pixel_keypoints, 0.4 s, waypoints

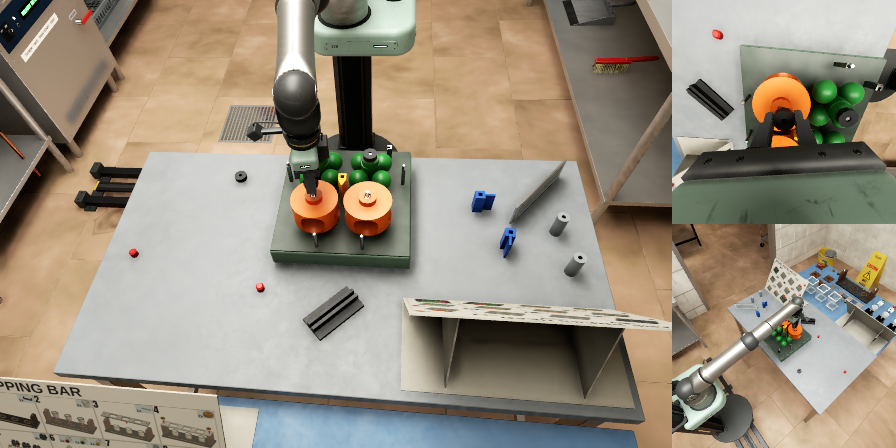R -53 -89 954, 7 57 82, -7 -81 58, 29. Base. Camera 912, -7 -57 -82

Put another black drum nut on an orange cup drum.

R467374500474447503473425498 B500500500
